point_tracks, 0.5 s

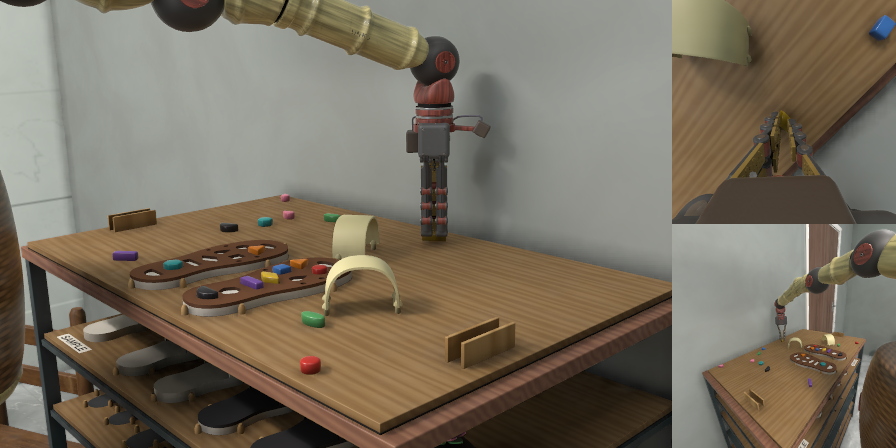R 171 0 1349, 3 97 24, 14 -24 96, 11. Base. Camera 369, -3 -97 -24
0: (433.3, 154.7, 1.320)
1: (433.1, 225.2, 1.334)
2: (433.5, 220.9, 1.364)
base: (0.000, 0.000, 0.000)

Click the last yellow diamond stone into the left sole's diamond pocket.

0: (427.2, 139.4, 1.311)
1: (426.4, 210.5, 1.325)
2: (427.5, 206.6, 1.355)
